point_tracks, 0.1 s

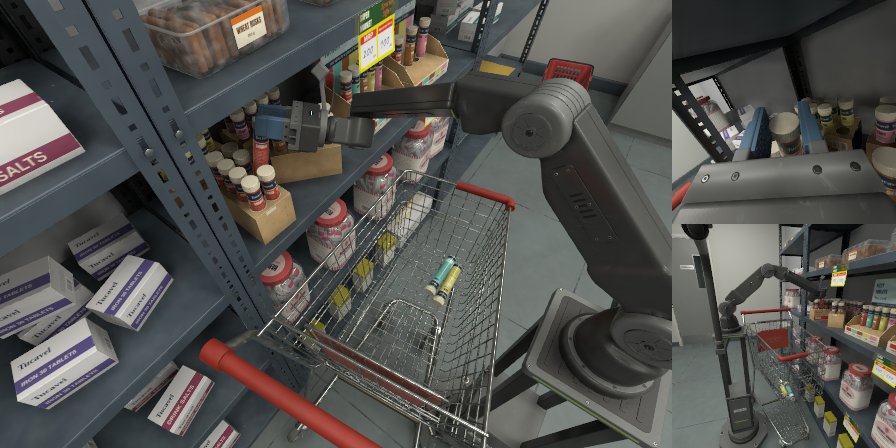R -135 -193 619, -98 -10 -15, -4 -69 73, 33. Camera 1505, -5 -63 -78
0: (326.1, 128.4, 0.636)
1: (260.5, 125.9, 0.599)
2: (264.0, 112.8, 0.638)

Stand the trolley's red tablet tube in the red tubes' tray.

0: (328.3, 128.4, 0.639)
1: (263.2, 125.8, 0.603)
2: (266.4, 113.1, 0.640)
